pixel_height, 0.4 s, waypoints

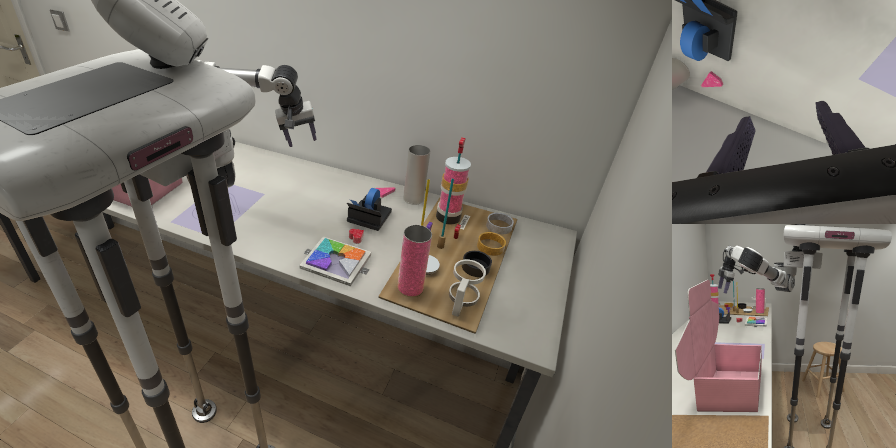R -106 723 1378, 17 96 24, -97 21 -15, 68. Base. Camera 1003, 0 61 79, 100 0 0

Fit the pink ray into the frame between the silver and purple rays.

R337154196500503496523 B500500500
